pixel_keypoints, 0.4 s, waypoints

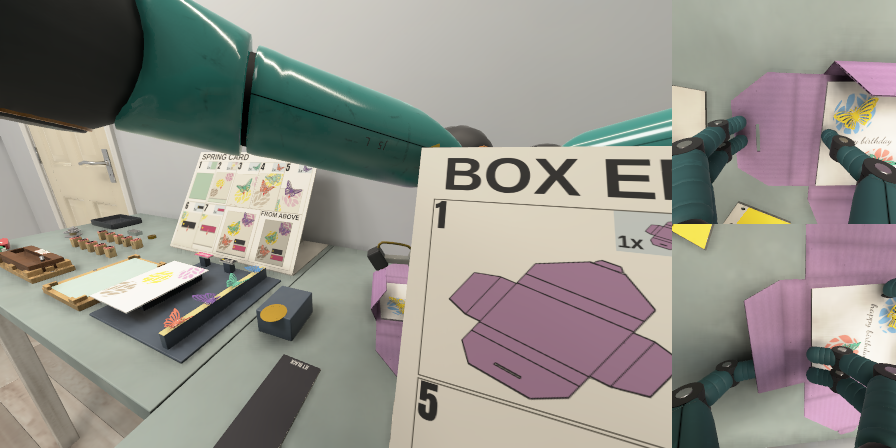R 255 138 405, -18 93 34, -97 -23 12, 43, tips 0 -30 129, 12 29 131, -12 30 131. L 122 157 312, 0 95 32, 20 -31 93, 82, tips 0 50 145, 12 -49 146, -12 -48 146. Base. Camera 262, 0 -95 -30

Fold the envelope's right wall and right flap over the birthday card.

R663505489652603491619590490t500500500i500500500m500500500 L598557507581638486591713531t500497501i500499500m500506500 B500500500
